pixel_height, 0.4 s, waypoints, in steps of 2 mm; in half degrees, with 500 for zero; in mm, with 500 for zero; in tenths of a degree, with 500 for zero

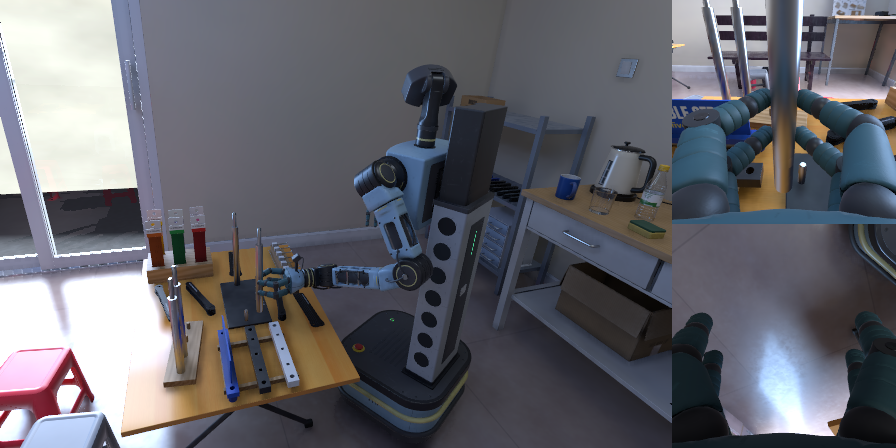R 214 722 1723, 1 100 0, -13 0 -99, 112, tips 19 -66 131, 19 66 131, -19 66 131, -19 -66 131. L -189 686 1060, -93 0 -36, -36 0 93, 15, tips 18 16 129, 19 -16 130, -19 -16 130, -19 16 130. Base. Camera 1303, 3 40 91, 100 -6 0

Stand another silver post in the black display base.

R371218290 L246282306500500500486t500480490i500532482m500531482r500468482 B501499500
